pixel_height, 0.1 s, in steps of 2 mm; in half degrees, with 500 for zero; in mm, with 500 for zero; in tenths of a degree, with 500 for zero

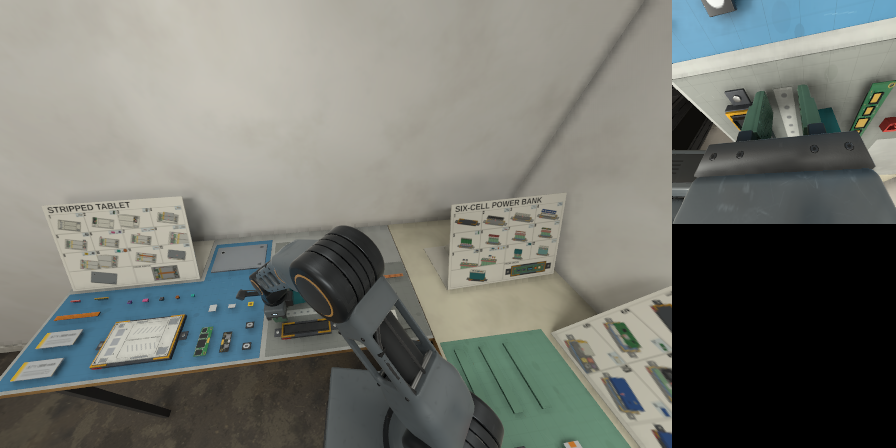R -173 687 321, 1 100 0, -12 0 99, 34. Base. Camera 1530, 0 69 73, 100 0 0

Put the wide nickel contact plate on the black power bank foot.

R281312417 B500500500
